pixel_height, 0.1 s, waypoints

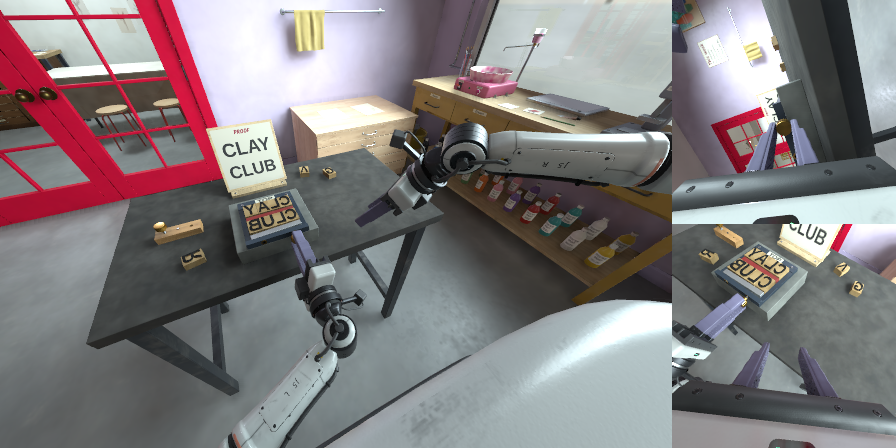R 80 373 419, -47 82 33, 57 0 82, 54. L -100 436 385, -42 0 91, -18 98 -8, 27. Base. Camera 494, 0 70 72, 100 0 0

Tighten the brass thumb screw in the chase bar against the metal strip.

R367213122501499500500 L296239061472500562489
